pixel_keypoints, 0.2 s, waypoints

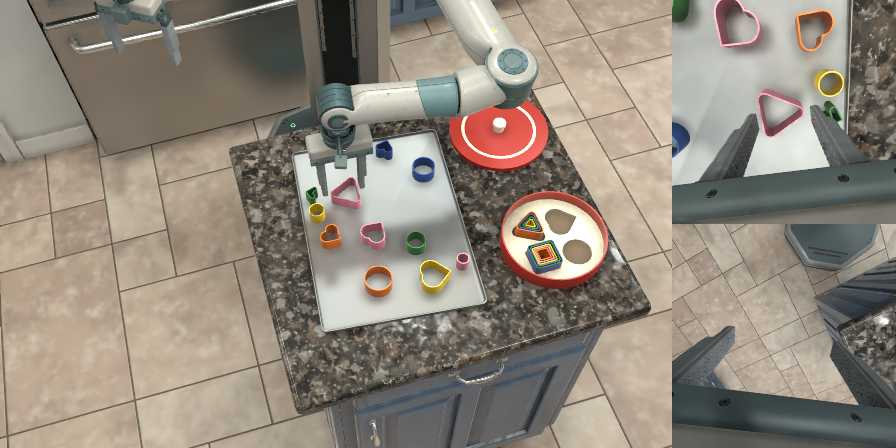R -407 -371 1739, 6 53 84, 94 25 -22, 128. L 17 -83 1741, 6 53 84, -98 21 -7, 70. Base. Camera 1481, -6 -53 -84

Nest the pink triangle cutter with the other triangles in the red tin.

R297180500 L504394503
